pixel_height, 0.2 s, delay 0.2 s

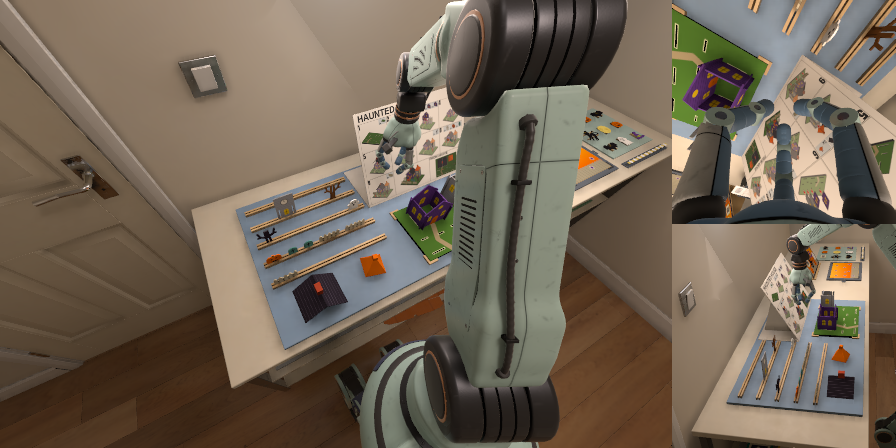R 170 513 566, 0 100 -2, -44 2 90, 26, tips 0 -21 146, 18 10 147, -18 10 146. Base. Camera 709, 0 82 57, 100 0 0

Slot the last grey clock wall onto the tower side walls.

R360170188501500501499t500500500i500500500m500500500
